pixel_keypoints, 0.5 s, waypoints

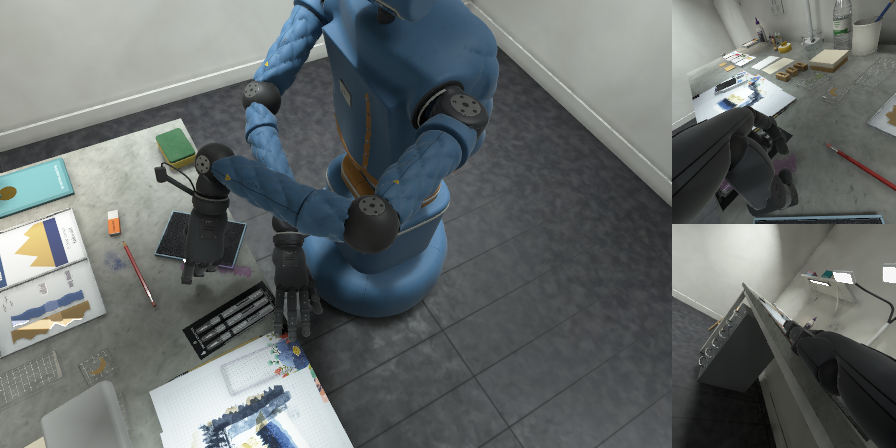R -83 183 1015, -4 88 47, 9 47 -88, 26, tips 58 103 74, 33 140 100, 6 153 101, -22 144 97. L -283 83 929, -39 53 75, -18 -84 51, 10, tips 17 -27 108, 25 -62 110, 6 -45 65, -13 -42 58. Camera 1672, 8 -54 -84

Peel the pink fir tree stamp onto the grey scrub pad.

R461557503460620499460634512t500500500i501502497m500490510r500499501 L346462570344502568343514574t501497499i500505498m500500500r500500500
